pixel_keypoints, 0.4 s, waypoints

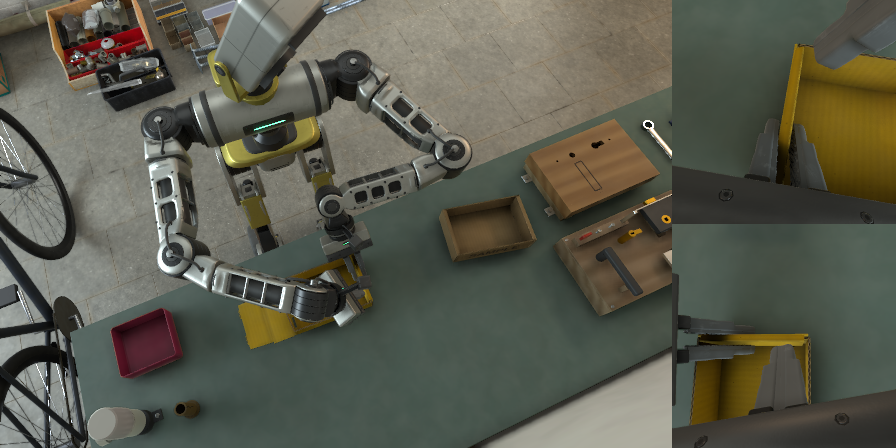R 51 159 1014, 48 6 88, 54 77 -34, 0. L 56 120 1086, 34 82 47, -93 37 1, 12. Base. Camera 1081, -4 -39 -92

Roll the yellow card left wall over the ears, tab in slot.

R504611525525596523532610521 L506513501518574501527569501 B500500500
